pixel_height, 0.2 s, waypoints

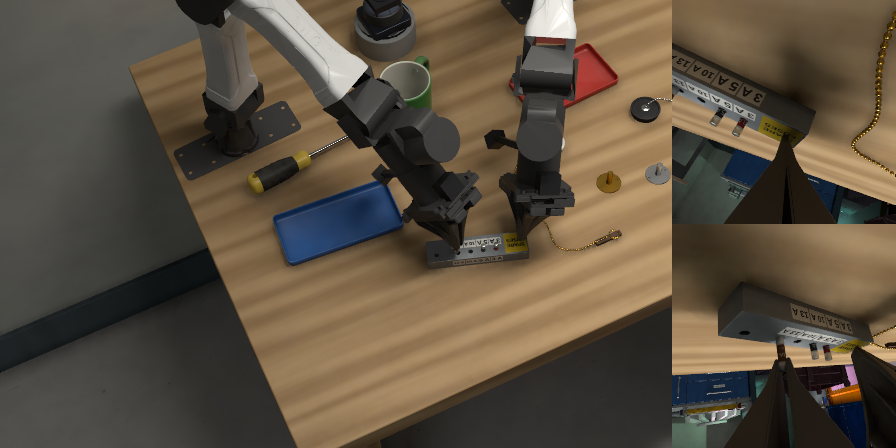R 14 1340 837, 52 73 -43, 64 0 77, 5. L 107 1355 853, -12 78 -61, 96 25 13, 0. Camera 1388, -10 83 55, 99 11 0

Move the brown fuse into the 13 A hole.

R455240048500500499495 L519232033
